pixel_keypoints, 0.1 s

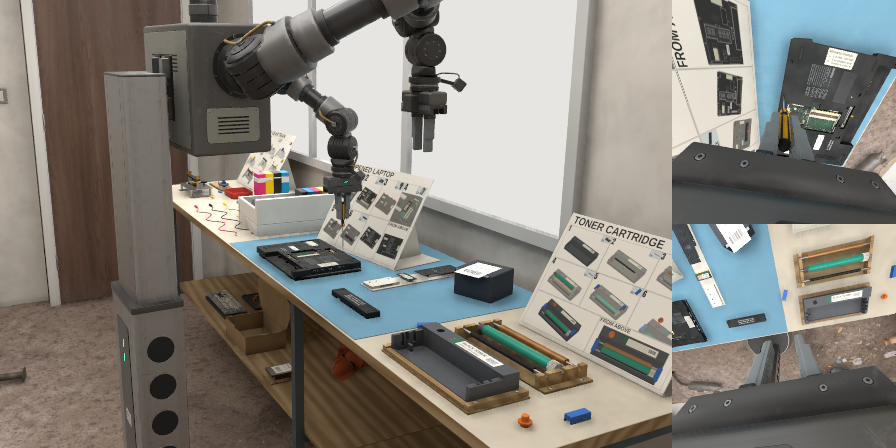R 194 -176 1616, 0 97 24, 48 21 -85, 30. L 20 -28 2219, 0 97 24, -92 10 -39, 14. Base. Camera 1457, 0 -97 -24

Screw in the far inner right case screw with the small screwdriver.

R586301500 L506428500503486501509484499 B500500500
